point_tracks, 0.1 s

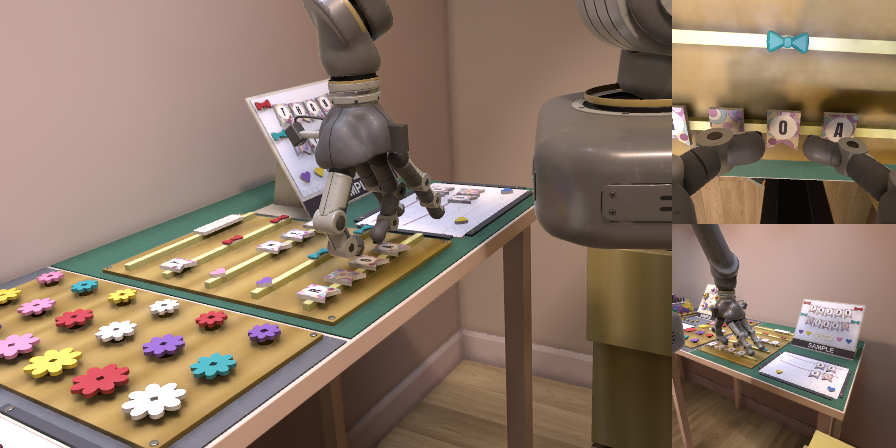R 38 26 869, 9 95 30, 59 -29 76, 29, tips 0 -27 158, 30 122 160, 0 25 160, -30 124 157. Camera 321, -9 -95 -30
0: (358.2, 148.8, 0.834)
1: (354.9, 250.7, 0.851)
2: (376.8, 238.2, 0.888)
3: (0.000, -0.027, 0.158)
4: (0.030, 0.122, 0.160)
5: (0.000, 0.025, 0.160)
6: (-0.030, 0.124, 0.157)

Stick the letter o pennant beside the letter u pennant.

0: (358.7, 154.2, 0.836)
1: (355.2, 255.9, 0.853)
2: (377.2, 243.1, 0.890)
4: (0.030, 0.126, 0.156)
